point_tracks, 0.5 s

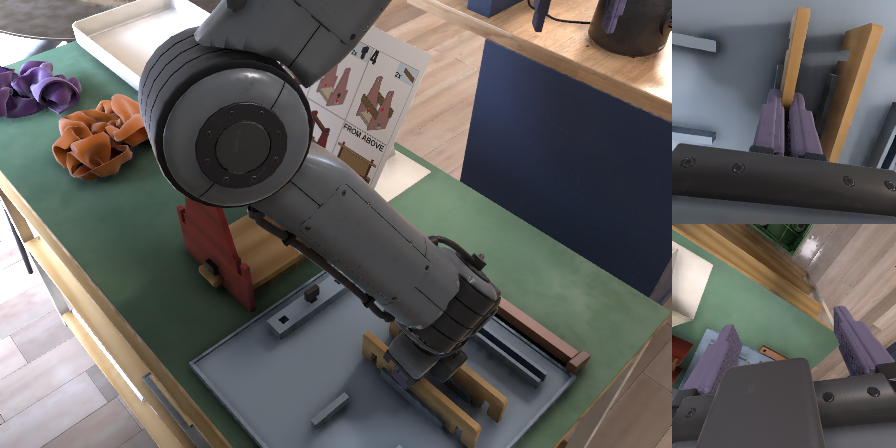R 356 -303 941, 0 71 70, 100 3 -3, 94. L 94 195 826, -16 57 81, 73 -48 48, 9. Base. Camera 1628, 0 -71 -70
0: (596.1, -62.2, 0.857)
1: (534.4, 19.6, 0.943)
2: (611.5, 21.1, 0.939)
10: (433.0, 332.3, 0.729)
11: (414.1, 364.7, 0.833)
12: (399.4, 377.6, 0.819)
base: (0.000, 0.000, 0.000)

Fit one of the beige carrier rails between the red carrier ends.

0: (596.2, -62.3, 0.857)
1: (534.5, 19.6, 0.943)
2: (611.5, 21.1, 0.939)
10: (434.6, 324.3, 0.718)
11: (413.1, 360.0, 0.820)
12: (402.6, 369.1, 0.810)
